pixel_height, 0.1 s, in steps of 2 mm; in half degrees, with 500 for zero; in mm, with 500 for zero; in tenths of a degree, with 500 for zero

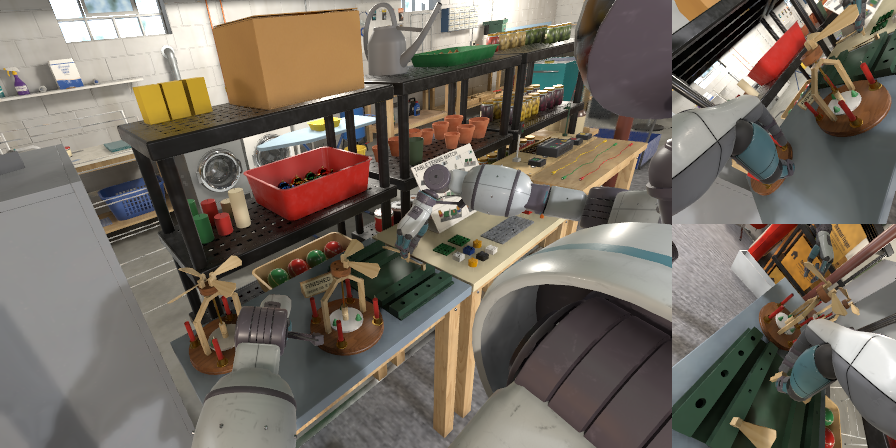R 164 645 1013, -15 97 18, -76 0 -64, 0, tips 21 45 153, 24 72 154, 8 54 81. L -205 618 650, -19 94 27, 5 28 -96, 16, tips 21 -33 153, 23 -84 155, 9 -54 93. Base. Camera 1546, -5 46 89, 99 11 0

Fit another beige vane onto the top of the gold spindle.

R399242474500493500500t502511497i502490496m500501499 L278335464500500500501t500500500i500500500m500500500 B500500500
